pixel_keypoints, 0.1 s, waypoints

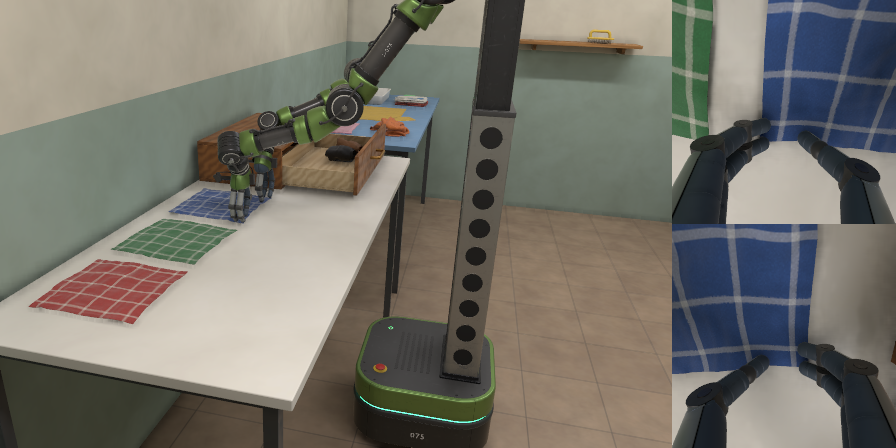R -242 -97 1912, -3 93 37, 23 -36 91, 31, tips 0 -25 145, 12 23 146, -12 23 146. L -288 -29 1740, -4 93 36, 23 -35 91, 30, tips 0 24 146, 12 -23 147, -12 -23 147. Base. Camera 642, 3 -93 -37

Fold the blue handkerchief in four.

R427406501425459503429453498t500504500i500496500m500496500 L405428500409481498404488503t500495500i500504500m500505500 B500500500
